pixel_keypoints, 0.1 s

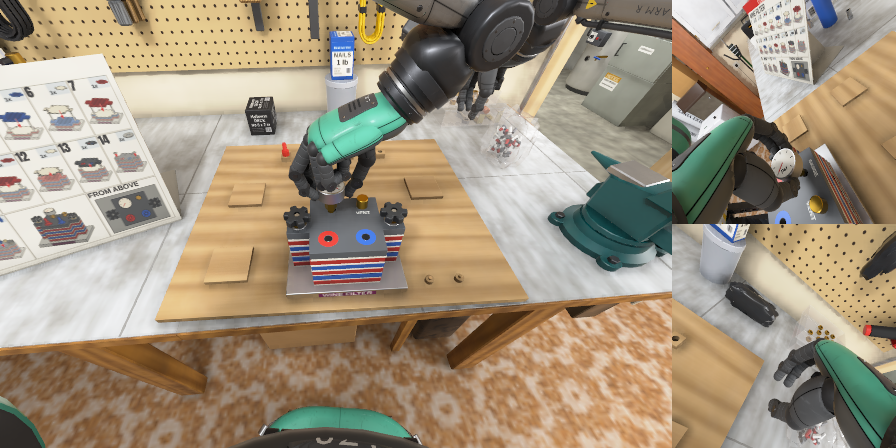R 288 -249 553, 0 67 75, -6 -74 67, 22, tips 15 28 125, 24 66 126, 6 66 125, -10 40 66, -21 39 60. L -4 -49 354, -9 67 73, 99 2 11, 32, tips 15 -25 124, 24 -72 125, 6 -72 125, -10 -43 56, -22 -42 51. Base. Head 3 44. Camera 394, 0 -66 -75

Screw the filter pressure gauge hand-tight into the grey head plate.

R657228501637334497627319505t500500500i500500500m500499500r500500500l500500500 L506323510509453508483452513t503476492i498514497m500512497r500500500l501501500 B500500500 E500499
